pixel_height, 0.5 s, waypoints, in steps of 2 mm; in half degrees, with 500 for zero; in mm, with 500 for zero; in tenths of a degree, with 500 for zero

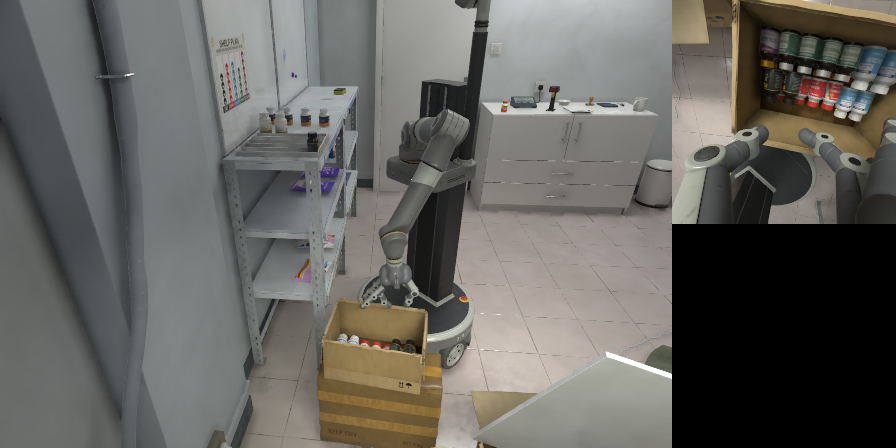R 202 946 1202, 10 100 1, -99 10 12, 40, tips 0 -33 176, 30 125 157, 0 30 178, -30 121 160. Base. Camera 1577, -1 46 89, 100 3 0

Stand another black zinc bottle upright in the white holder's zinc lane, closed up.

R394337231498499500499t500500500i500501500m500500500r500504496 B500500500
